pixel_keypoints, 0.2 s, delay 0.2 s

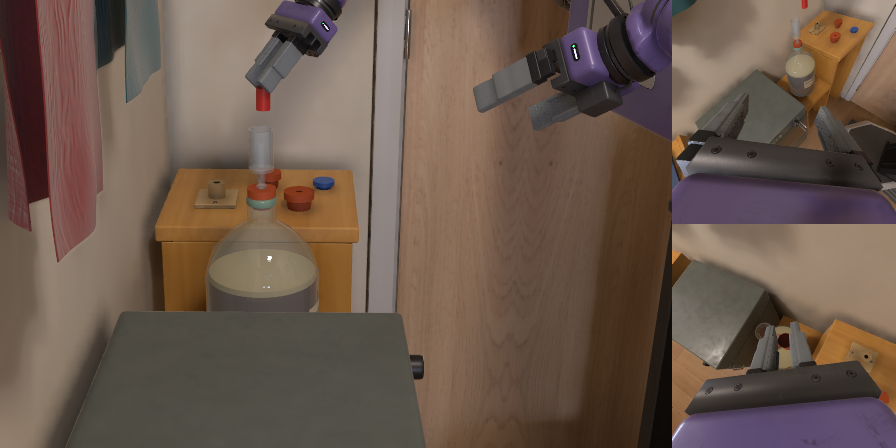R -106 -209 1418, -58 80 -15, -61 -30 74, 20. L 195 -128 1070, -69 33 64, 70 12 70, 94. Camera 583, 2 -93 -36

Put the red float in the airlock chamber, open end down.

R480188495440288496425281494 L772252500705338500645307500
